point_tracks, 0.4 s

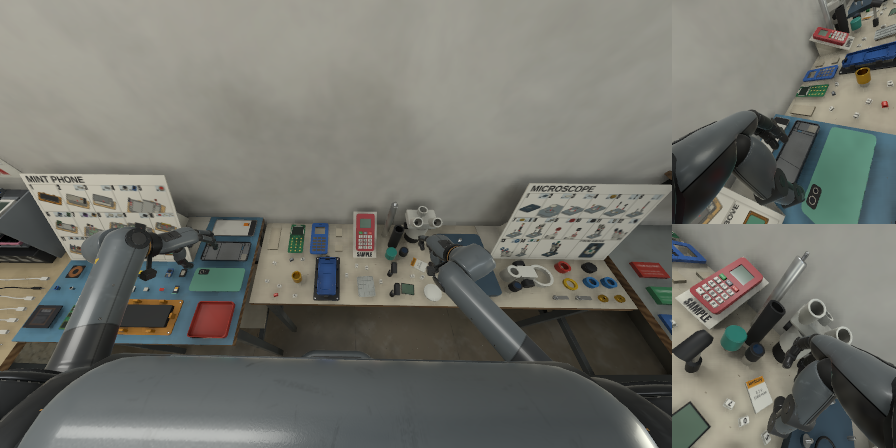R 306 111 751, 4 54 84, -10 -83 54, 26, tips 17 17 107, 27 76 109, 6 44 75, -13 40 67. L -413 94 686, 0 55 83, -58 68 -45, 66, tips 17 -5 124, 27 -88 125, 6 -88 125, -13 -41 67. Base. Camera 757, 0 -56 -83
0: (438.8, 238.7, 0.650)
1: (428.5, 262.4, 0.738)
2: (424.1, 249.8, 0.763)
3: (0.017, 0.017, 0.107)
4: (0.027, 0.076, 0.109)
5: (0.006, 0.044, 0.075)
6: (-0.013, 0.040, 0.067)
10: (177.5, 233.3, 0.586)
11: (188.1, 264.2, 0.667)
12: (211.9, 243.4, 0.706)
13: (0.017, -0.005, 0.124)
14: (0.027, -0.088, 0.125)
15: (0.006, -0.088, 0.125)
16: (-0.013, -0.041, 0.067)
base: (0.000, 0.000, 0.000)

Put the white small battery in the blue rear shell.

0: (438.9, 239.8, 0.660)
1: (424.8, 263.5, 0.747)
2: (426.3, 251.7, 0.771)
4: (0.026, 0.076, 0.109)
6: (-0.013, 0.041, 0.066)
10: (177.4, 233.4, 0.586)
11: (188.0, 264.4, 0.667)
12: (212.0, 243.4, 0.706)
14: (0.027, -0.087, 0.125)
